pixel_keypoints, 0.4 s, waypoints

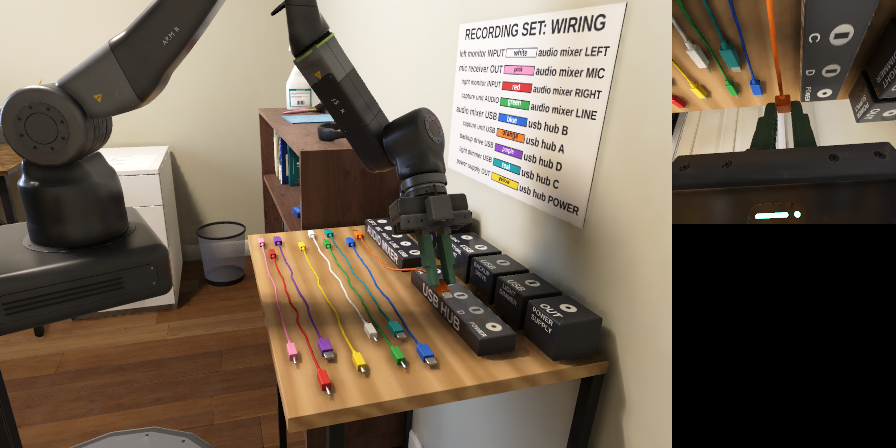R 155 79 683, 13 97 -22, 97 -8 24, 15. Base. Camera 1153, 0 -94 -34

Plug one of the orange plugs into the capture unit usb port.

R611418454599534546611532541
